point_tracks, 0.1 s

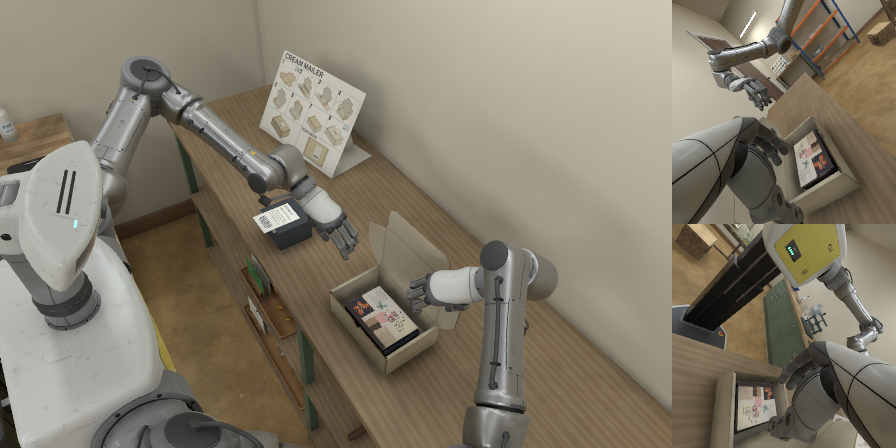R 201 170 1001, -6 40 91, -99 -12 -2, 46, tips 13 20 134, 25 82 136, 6 82 135, -11 83 131. L -1 52 1179, 30 69 66, -64 -37 67, 66, tips 11 -5 134, 25 -93 136, 7 -82 135, -11 -83 132. Base. Camera 1056, -1 -71 -70
0: (449.7, 289.6, 0.891)
1: (449.4, 307.9, 1.001)
2: (417.4, 304.1, 1.000)
3: (0.013, 0.020, 0.134)
4: (0.025, 0.082, 0.136)
5: (0.006, 0.082, 0.135)
6: (-0.011, 0.083, 0.131)
10: (318.7, 209.5, 1.099)
11: (323.6, 237.6, 1.208)
12: (346.5, 251.7, 1.150)
13: (0.011, -0.005, 0.134)
14: (0.025, -0.093, 0.136)
15: (0.007, -0.082, 0.135)
16: (-0.011, -0.083, 0.132)
base: (0.000, 0.000, 0.000)

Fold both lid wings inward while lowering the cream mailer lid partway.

0: (453.3, 286.1, 0.892)
1: (452.0, 303.4, 1.004)
2: (419.9, 301.4, 1.000)
3: (0.013, 0.019, 0.134)
4: (0.025, 0.083, 0.136)
5: (0.006, 0.081, 0.135)
10: (317.6, 205.1, 1.101)
11: (325.8, 234.3, 1.205)
12: (342.4, 248.2, 1.152)
13: (0.013, -0.015, 0.134)
14: (0.025, -0.086, 0.136)
15: (0.007, -0.083, 0.135)
16: (-0.011, -0.083, 0.131)
